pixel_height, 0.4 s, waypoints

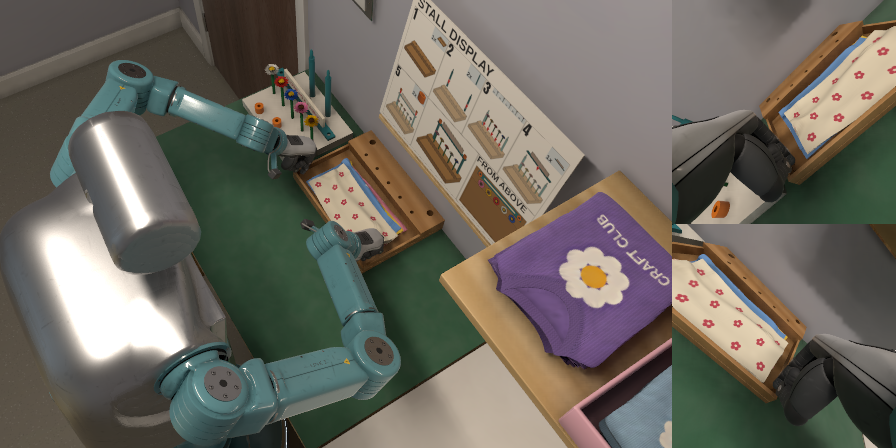R 84 1351 707, 0 100 0, 85 0 53, 0, tips 21 44 81, 17 48 124, 6 44 75. L -63 1351 952, 0 100 0, -85 0 -53, 0, tips 21 -44 80, 17 -48 124, 6 -44 74. Base. Camera 1399, 1 86 51, 100 -2 0

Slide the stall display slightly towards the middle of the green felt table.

R362261032500500500500t500500500i500501500m500500500 L300173031t500500500i500500499m500500500 B500500500
